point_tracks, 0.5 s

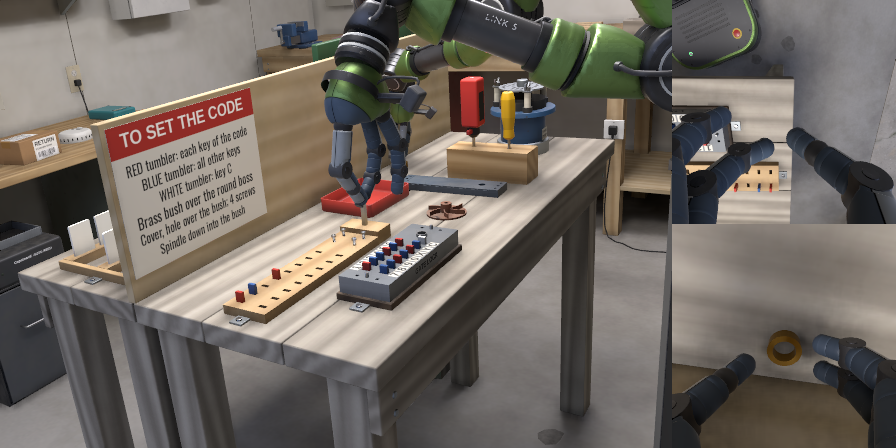R 163 -173 1766, 1 92 40, -32 38 -87, 45, tips 0 -31 145, 12 30 146, -12 30 146. L 35 -40 853, 10 93 34, -62 32 -71, 26, tips 0 11 145, 12 -50 150, -12 -15 147. Base. Camera 490, -10 -93 -34
0: (401.6, 106.3, 1.719)
1: (403.4, 149.9, 1.794)
2: (397.2, 157.5, 1.738)
3: (0.000, -0.031, 0.145)
4: (0.012, 0.030, 0.146)
5: (-0.012, 0.030, 0.146)
10: (355.8, 90.4, 0.812)
11: (352.8, 195.6, 0.836)
12: (375.4, 184.6, 0.869)
13: (0.000, 0.011, 0.145)
14: (0.012, -0.050, 0.150)
15: (-0.012, -0.015, 0.147)
base: (0.000, 0.000, 0.000)

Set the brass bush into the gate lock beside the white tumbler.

0: (402.1, 112.1, 1.723)
1: (403.8, 155.3, 1.799)
2: (397.4, 163.1, 1.743)
3: (0.000, -0.032, 0.145)
4: (0.012, 0.031, 0.146)
5: (-0.012, 0.031, 0.146)
10: (355.7, 90.4, 0.812)
11: (353.5, 195.2, 0.838)
12: (374.7, 184.9, 0.868)
13: (0.000, 0.011, 0.146)
14: (0.012, -0.044, 0.149)
15: (-0.012, -0.014, 0.147)
